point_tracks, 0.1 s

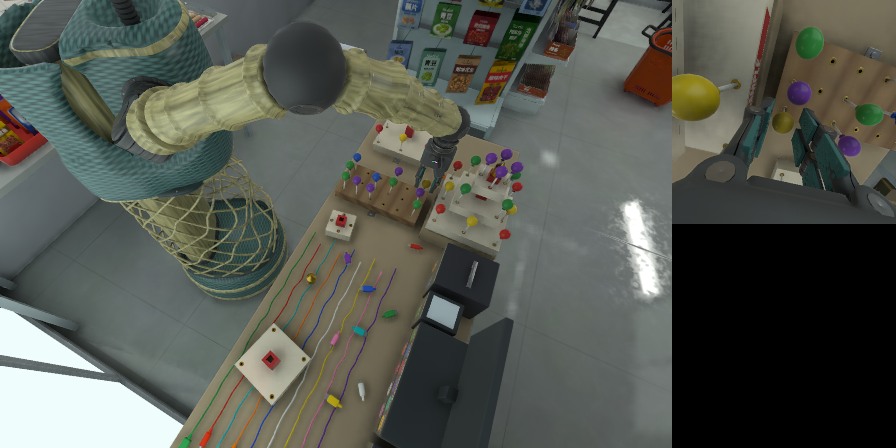R 284 -133 990, -2 51 86, -90 -39 21, 35. Base. Camera 1704, 2 -51 -86
0: (437.5, 153.4, 0.886)
1: (434.6, 183.4, 0.984)
2: (417.7, 177.0, 0.996)
base: (0.000, 0.000, 0.000)

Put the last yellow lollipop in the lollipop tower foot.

0: (436.7, 155.0, 0.892)
1: (433.9, 184.7, 0.990)
2: (417.1, 178.3, 1.001)
